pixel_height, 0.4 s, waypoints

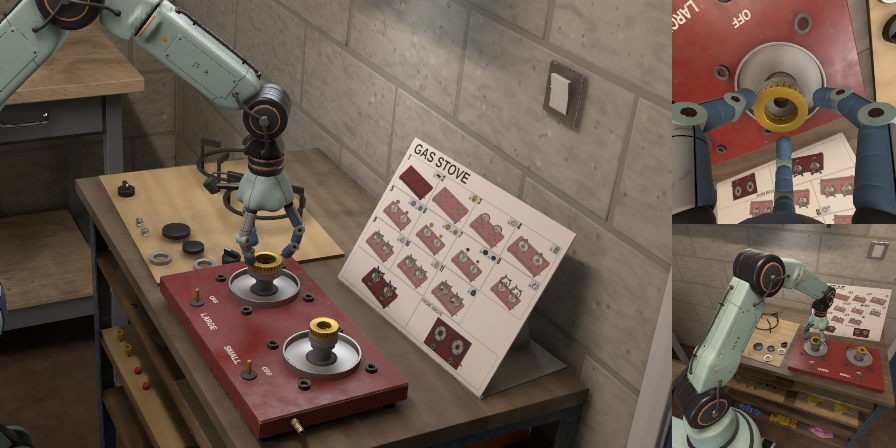R -67 858 1560, 1 100 0, 51 0 86, 61, tips 0 -38 146, 34 20 147, -34 19 146. Base. Camera 988, 3 46 89, 100 -7 0

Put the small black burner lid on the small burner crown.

R217209140500460500491t500503500i497498501m503498501 B500500500
